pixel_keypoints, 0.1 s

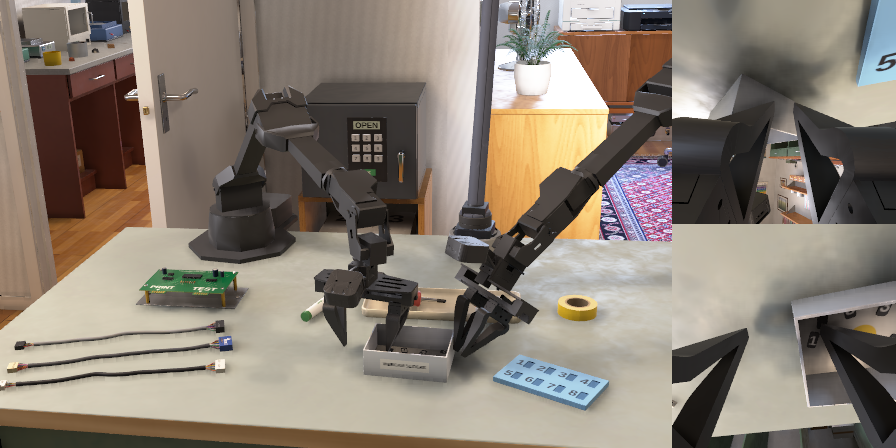R 44 179 1275, 0 95 30, 93 11 -36, 66. L 182 176 1225, -53 85 2, 43 29 -86, 17. Camera 603, -3 -95 -32

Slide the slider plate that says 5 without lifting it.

R530560498502664498556678498
